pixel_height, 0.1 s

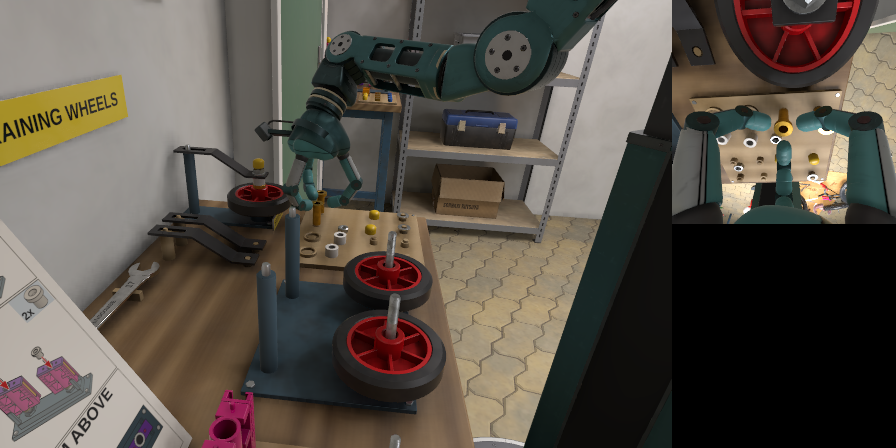R -19 293 677, 0 100 0, 63 0 78, 32, tips 0 -25 137, 21 12 136, -21 12 137. Base. Camera 329, 2 43 90, 100 -4 0

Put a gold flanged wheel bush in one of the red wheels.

R316205036500500500492t500505500i496498500m505497500 B500500500
